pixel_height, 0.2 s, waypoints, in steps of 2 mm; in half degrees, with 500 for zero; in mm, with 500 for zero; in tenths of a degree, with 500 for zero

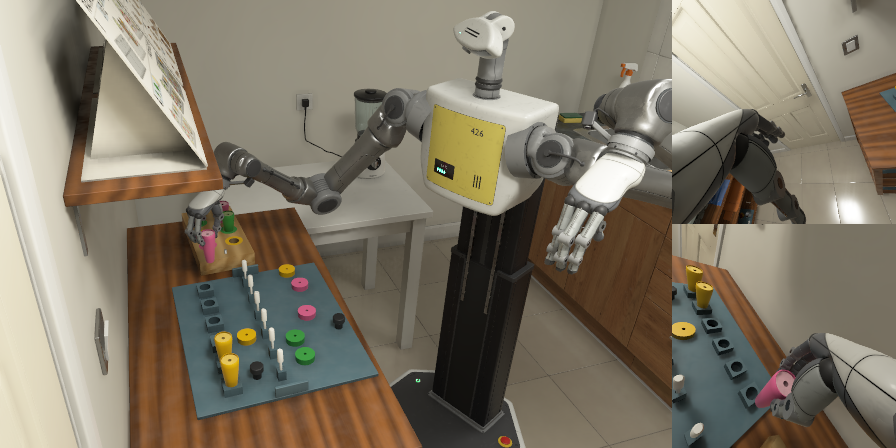R -342 860 1427, 0 100 -1, -68 -1 -73, 31, tips 15 27 134, 26 75 135, 6 74 135, -11 46 60. L 385 475 785, 0 100 0, 73 0 68, 104, tips 9 10 133, 25 -112 135, 7 -113 135, -11 -113 131. Base. Camera 1901, 1 49 87, 100 -2 0

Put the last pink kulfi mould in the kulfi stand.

R205220519501505500486t501520495i498490498m500492498r500500500 L575244713500500500500 B500500500
